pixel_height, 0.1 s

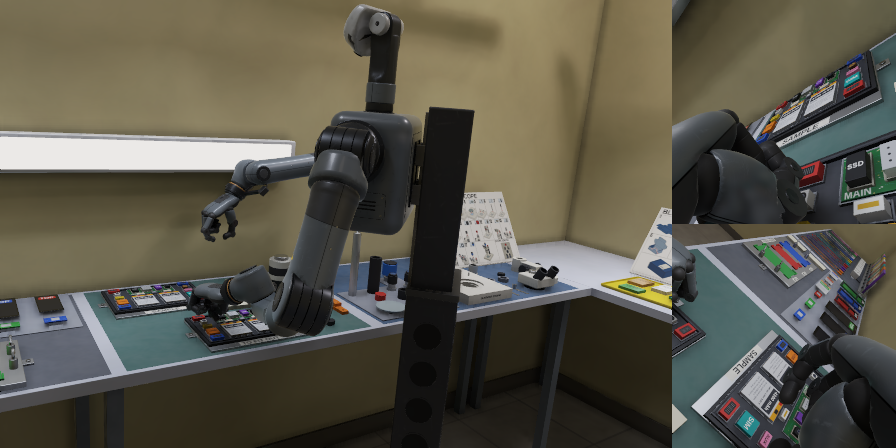R -308 417 1594, 0 100 0, -76 0 -65, 16, tips 17 24 107, 26 69 109, 6 44 74, -13 40 67. L -291 557 1349, -33 92 20, 79 39 -48, 0, tips 36 -64 79, 21 -15 92, 6 -44 75, -13 -40 67. Base. Camera 588, 2 21 98, 100 -8 0

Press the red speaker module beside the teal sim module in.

R217239172500500500501t500500500i501500500m500500500r500500500 L205317041500499500500t492522510i502471523m500500500r500500500 B500500500
